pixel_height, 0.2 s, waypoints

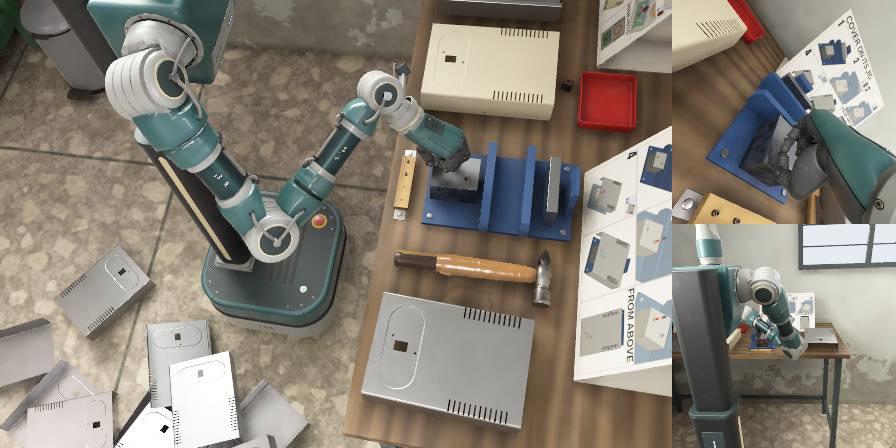R 74 1179 686, 6 96 -28, 97 -12 -19, 0, tips 18 37 106, 19 52 108, 6 45 63, -10 42 56, -22 42 51. Base. Camera 1244, -11 89 44, 99 12 0

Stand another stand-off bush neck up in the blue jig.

R446167064t500499500i500503500m500500500r500500500l501500500 B500500500
